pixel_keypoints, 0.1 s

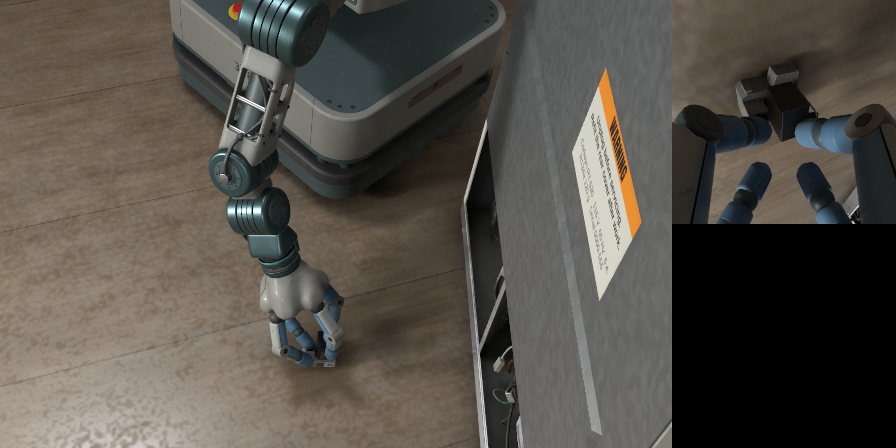R -29 191 1502, 32 80 50, 67 19 -72, 36, tips 0 -27 157, 26 0 155, 0 29 157, -28 0 157. Camera 1376, 7 -61 -79

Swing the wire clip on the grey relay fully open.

R464592500468671503501692498t500489501i514500503m500506500r494500500
